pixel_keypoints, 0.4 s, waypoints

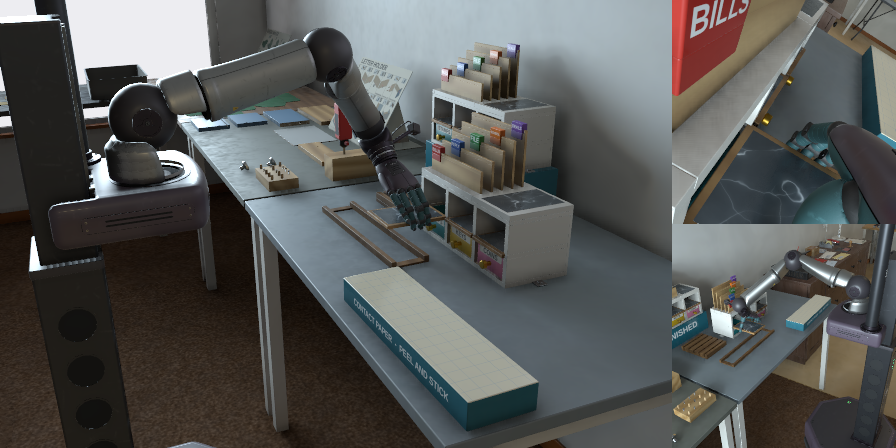R 176 -20 1589, 21 90 39, 39 29 -87, 96, tips 17 -18 121, 22 106 122, 3 104 123, -14 104 120, -29 113 96. Base. Camera 630, -3 -93 -36

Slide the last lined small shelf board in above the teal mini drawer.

R572413504571474503594494507t498510503i500496501m500495501r500495501l500500500 B500500500
